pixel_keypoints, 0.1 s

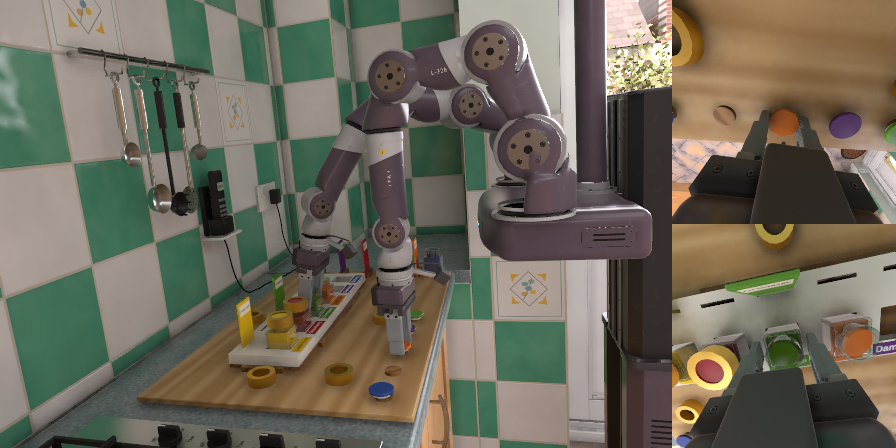R -59 171 1159, -9 97 23, 29 -20 94, 62. L 125 230 978, 10 98 18, 39 -20 90, 41. Base. Camera 443, -10 -98 -18

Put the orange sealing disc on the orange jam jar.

R477513497466597497478581497 L558587500566667495560683505 B500500500
